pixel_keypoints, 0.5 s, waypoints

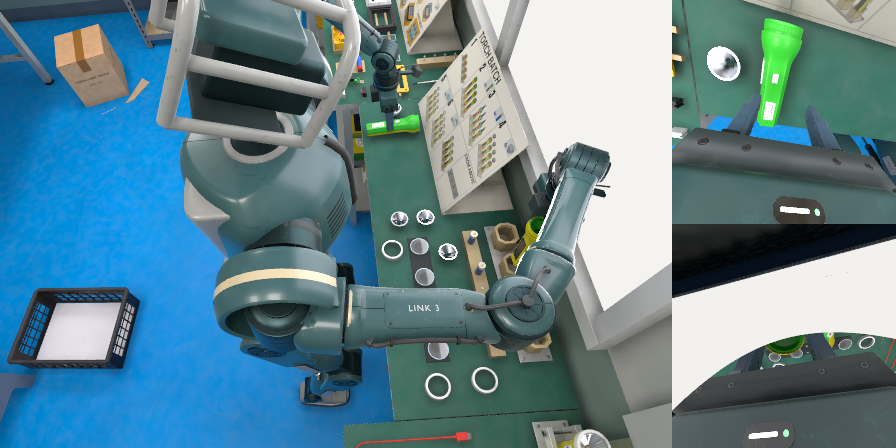R 417 10 884, 6 51 86, 6 85 -52, 53. L 154 -310 1257, 14 54 83, 4 83 -55, 62. Base. Camera 1007, -7 -51 -86

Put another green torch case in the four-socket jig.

R724456500697487497706526503 L548287504553349508549319505 B500500500
